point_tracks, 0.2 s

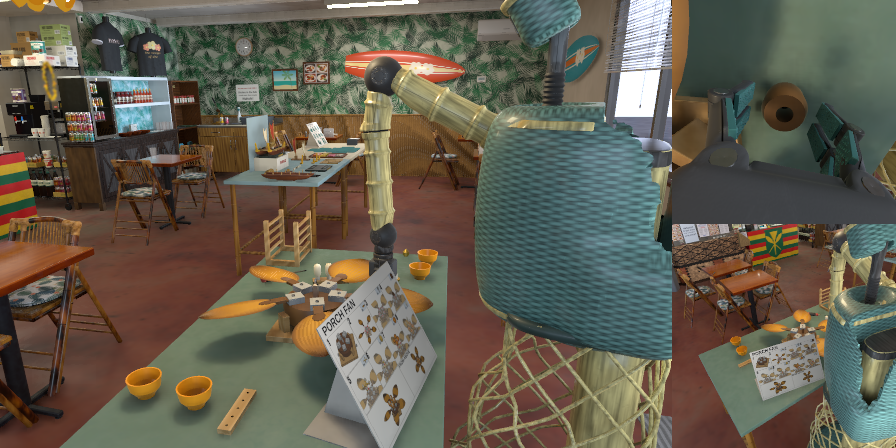R 155 256 1603, 2 96 27, 91 10 -41, 80. Base. Camera 1491, -2 -96 -27
0: (382.1, 266.3, 1.570)
1: (367.7, 297.8, 1.623)
2: (396.3, 302.8, 1.583)
base: (0.000, 0.000, 0.000)

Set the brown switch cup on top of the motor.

0: (382.1, 266.3, 1.570)
1: (373.3, 298.8, 1.615)
2: (390.4, 301.7, 1.591)
